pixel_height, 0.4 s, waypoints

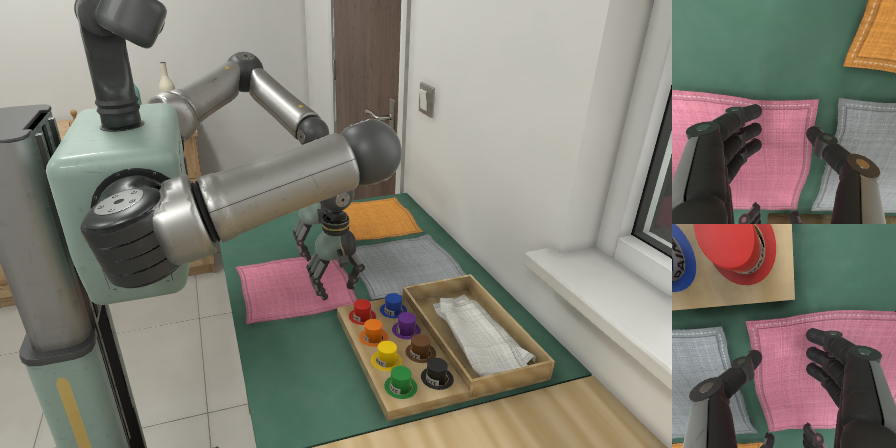R -15 680 1001, -2 100 0, -96 -1 -27, 51, tips 0 -35 145, 23 34 147, 0 34 147, -23 34 146. L -60 681 1176, 0 100 0, 97 0 26, 52, tips 0 36 145, 23 -33 147, 0 -34 147, -23 -34 147. Base. Camera 721, -1 46 89, 100 2 0

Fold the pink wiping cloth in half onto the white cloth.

R337293019499500500501t500500500i500500500m500500500r500500500 L318255018500499501501t500500500m500500500r500500500 B500500500
